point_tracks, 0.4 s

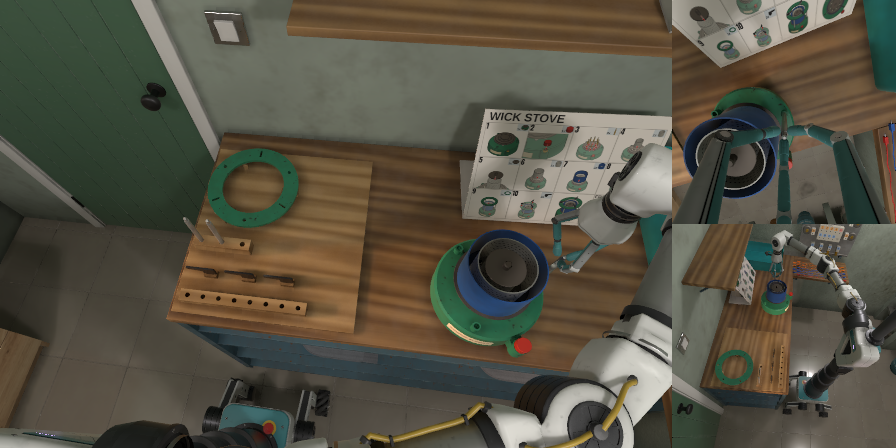R 457 67 848, 4 45 89, 57 73 -39, 12, tips 0 -13 200, 11 6 200, -10 6 200. Base. Camera 1893, -4 -45 -89
0: (593.0, 230.1, 0.741)
1: (556.7, 250.2, 0.855)
2: (569.1, 262.3, 0.842)
3: (0.000, -0.013, 0.200)
4: (0.011, 0.006, 0.200)
5: (-0.010, 0.006, 0.200)
base: (0.000, 0.000, 0.000)

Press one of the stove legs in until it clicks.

0: (592.9, 230.1, 0.741)
1: (559.0, 252.4, 0.852)
2: (566.7, 260.0, 0.844)
3: (0.000, -0.006, 0.200)
4: (0.005, 0.003, 0.199)
5: (-0.004, 0.002, 0.200)
